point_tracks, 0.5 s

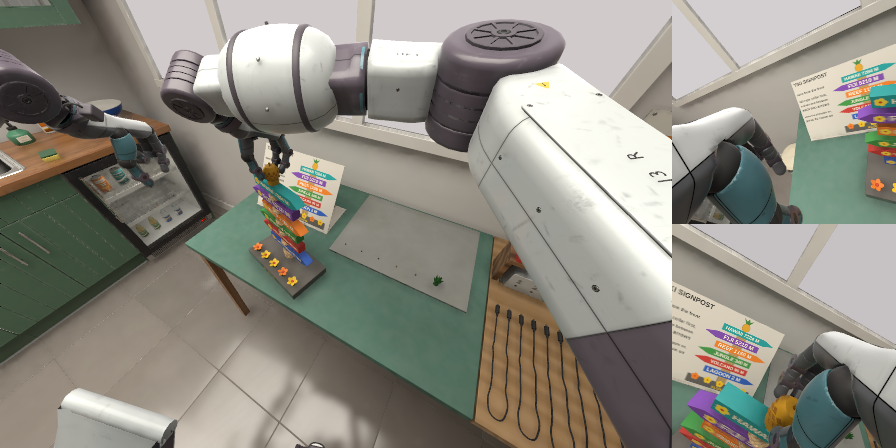R -184 -150 615, -1 70 72, 68 -52 52, 35, tips 20 31 153, 34 84 154, 8 88 155. L -456 -130 566, 0 70 71, -4 71 -70, 26, tips 22 -26 153, 22 -90 155, 9 -55 93. Base. Head 12 46. Camera 752, 0 -70 -71
0: (257.7, 124.3, 0.529)
1: (259.6, 172.6, 0.601)
2: (276.2, 164.7, 0.630)
3: (0.020, 0.031, 0.153)
4: (0.034, 0.084, 0.154)
5: (0.008, 0.088, 0.155)
10: (122.3, 123.3, 0.480)
11: (148.9, 176.9, 0.550)
12: (159.8, 166.9, 0.582)
13: (0.022, -0.026, 0.153)
14: (0.022, -0.090, 0.155)
15: (0.009, -0.055, 0.093)
base: (0.000, 0.000, 0.000)
head: (0.218, 0.795)

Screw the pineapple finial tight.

0: (257.5, 124.9, 0.529)
1: (267.0, 176.0, 0.591)
2: (269.0, 163.3, 0.637)
3: (0.020, 0.025, 0.153)
4: (0.034, 0.090, 0.154)
5: (0.008, 0.094, 0.154)
10: (122.4, 123.4, 0.480)
11: (149.0, 176.9, 0.550)
12: (159.9, 166.9, 0.582)
head: (0.217, 0.795)
